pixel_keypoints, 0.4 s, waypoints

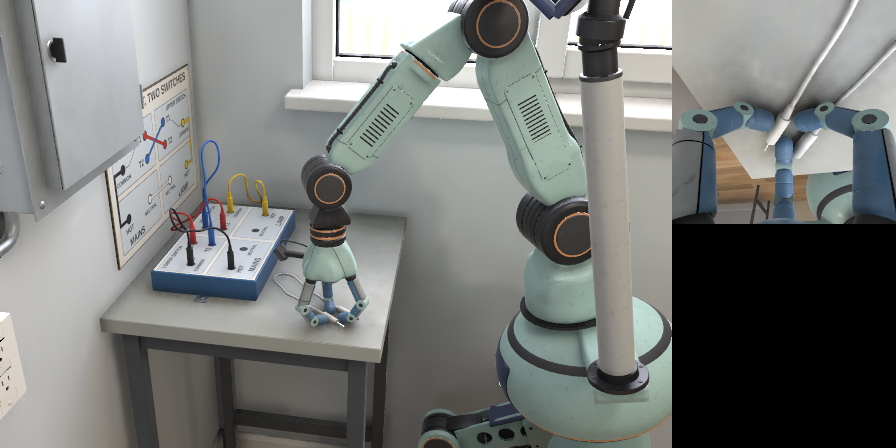R -8 165 1211, 3 93 37, 80 -25 55, 22, tips 0 -19 132, 16 10 132, -17 10 133. Base. Camera 1465, 1 -90 -43

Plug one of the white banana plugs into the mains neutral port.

R492550501487649502503639499t500500500i498499501m506496500
